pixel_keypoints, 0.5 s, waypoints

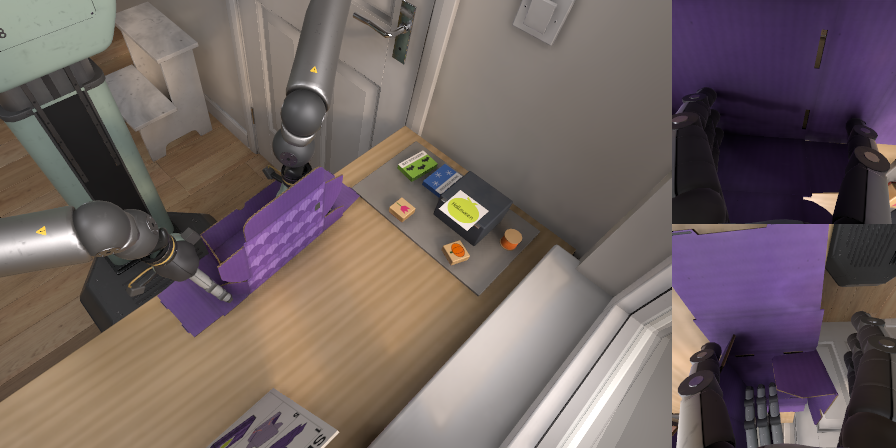R -270 97 881, 18 35 92, -72 -59 36, 126, tips 0 -77 144, 23 74 147, 0 74 147, -23 74 147. L -73 5 971, 1 63 78, 69 -57 45, 126, tips 0 76 145, 23 -74 147, 0 -74 146, -23 -74 146. Base. Camera 1608, 5 -56 -83

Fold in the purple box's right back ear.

R353498564404563546363503556t500502501i500500500m500500500r500500500 L461451512488479508444532516t500489504i500521505m500501500r500500500
